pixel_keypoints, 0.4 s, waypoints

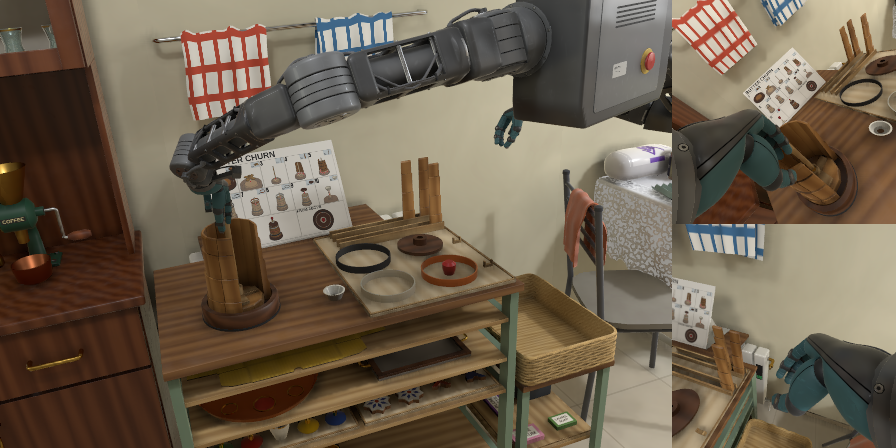R 491 -239 1723, -33 91 25, -29 -34 89, 24, tips 15 28 124, 24 66 125, 6 66 126, -10 41 66. L -253 -3 1315, 6 89 46, 3 46 -89, 23, tips 15 -27 124, 24 -66 126, 7 -66 125, -10 -40 66. Base. Camera 749, -8 -92 -38

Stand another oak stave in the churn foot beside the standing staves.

R682318500670379498660373502i500500500r500500500 L403375528410456525411443528t500500500i500500500m500500500r500499500 B500500500
